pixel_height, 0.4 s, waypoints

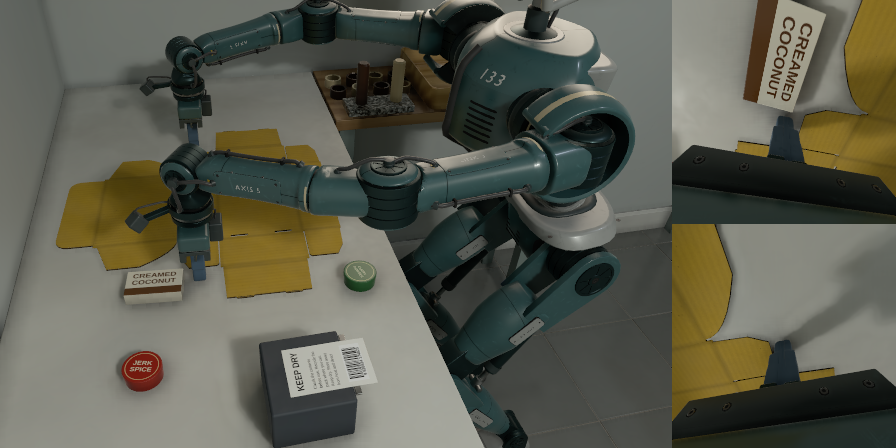R -292 706 1151, -2 100 0, -20 0 98, 0. L -209 706 742, -2 100 0, -19 0 98, 0. Base. Camera 718, 2 62 78, 100 -3 0

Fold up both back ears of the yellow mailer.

R194147010500500500501 L197265010500501500501 B500500500
